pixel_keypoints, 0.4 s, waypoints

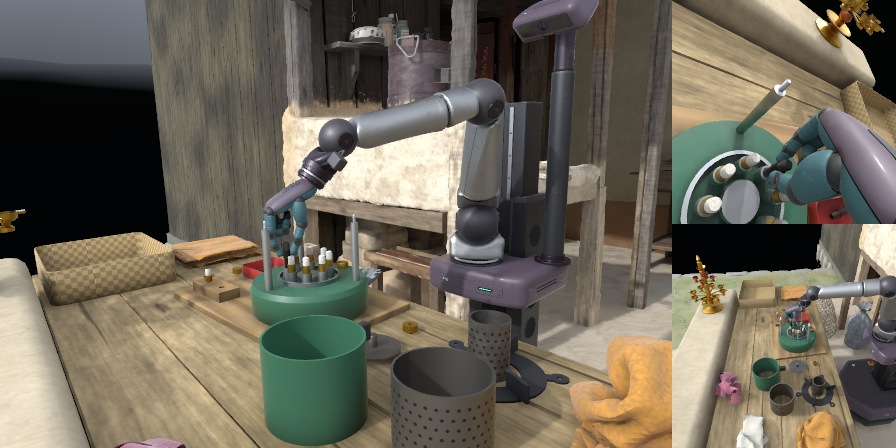R -95 48 895, 4 98 19, -97 8 -23, 2, tips 15 35 125, 15 60 126, 6 44 68, -9 40 59, -21 40 54. Base. Camera 347, -4 -98 -19

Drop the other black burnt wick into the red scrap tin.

R441382521451473512443474513t500507498i501492498m500500497r499502498l500501498 B500500500
